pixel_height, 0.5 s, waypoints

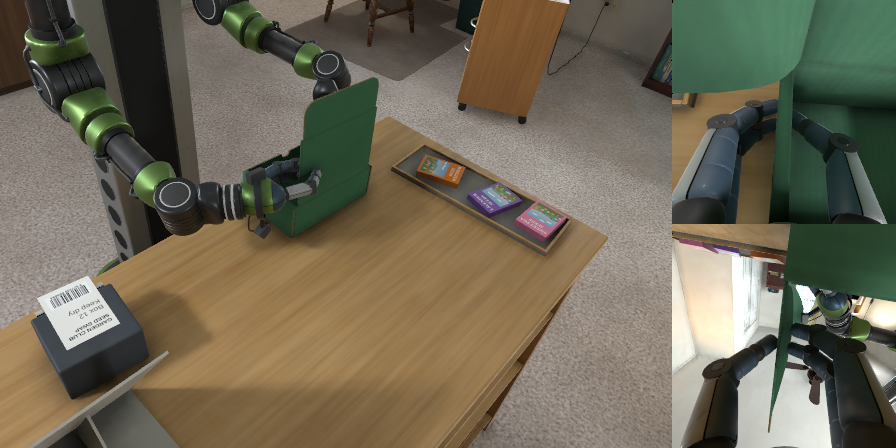R 5 605 776, 70 6 71, -70 25 67, 10, tips 0 -15 144, 12 15 146, -12 10 146. L 105 721 912, 51 69 -51, -70 -1 -71, 4, tips 0 10 145, 12 -12 146, -12 -12 146. Base. Camera 746, 6 68 73, 100 -9 0

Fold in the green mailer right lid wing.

R291179138500500500554t500476501i500526500m500529500 L353182014498499497496t500489495i500509497m500509497 B500500500
